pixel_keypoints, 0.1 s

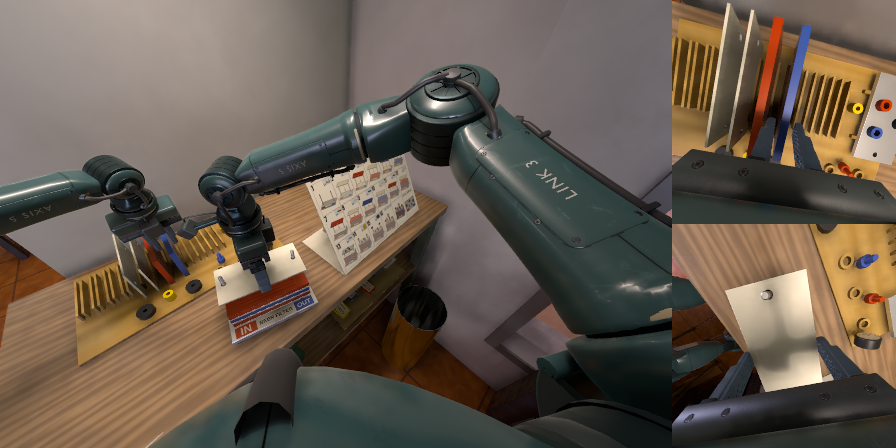R -161 93 470, -1 74 67, -46 -60 65, 87. L -419 43 549, -19 59 79, 73 -45 51, 25. Base. Camera 503, 0 -74 -67

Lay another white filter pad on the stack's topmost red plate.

R413521552433604552421554535 L309485519342523515322537516
